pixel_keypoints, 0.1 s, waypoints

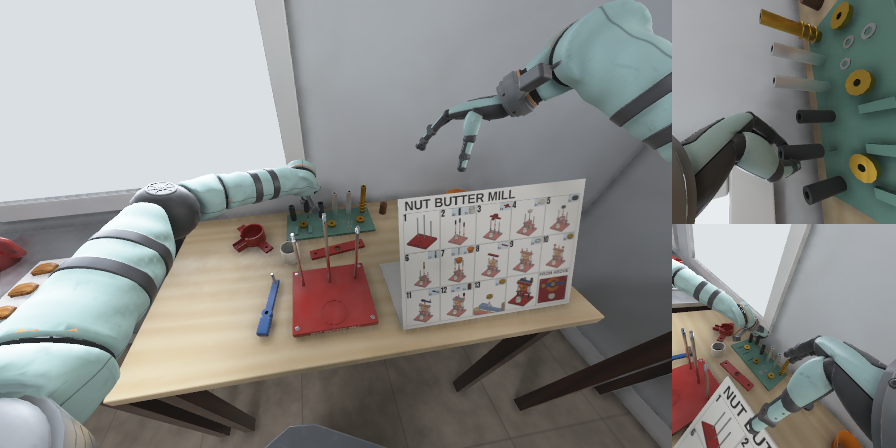R 196 -130 420, -33 80 51, -47 -60 64, 81, tips 13 -10 103, 18 89 104, 3 90 105. L -104 -83 758, -44 44 78, -53 58 -62, 4, tips 13 -27 104, 13 -50 105, 5 -38 53. Base. Head 14 35. Camera 1374, -3 -74 -67

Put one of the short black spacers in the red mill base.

R643289501t500500500i500500500m500500500 L483429491468463496471459487t501488496i502512496m500500500 B500500500 E500500
